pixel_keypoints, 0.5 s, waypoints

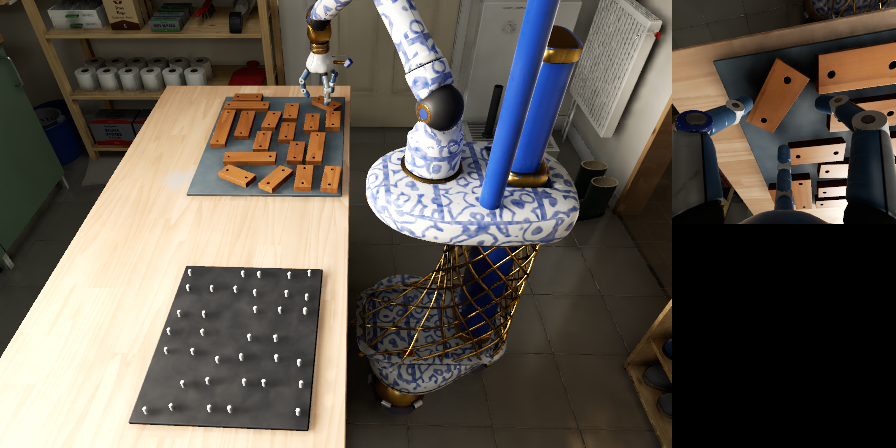R -47 -428 1582, 2 73 69, -65 53 -55, 80, tips 0 -48 147, 41 24 147, -41 24 147. Base. Camera 822, -1 -73 -68

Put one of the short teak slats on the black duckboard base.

R484254499496297501474316498t500500500i500500500m500500500 B505491498
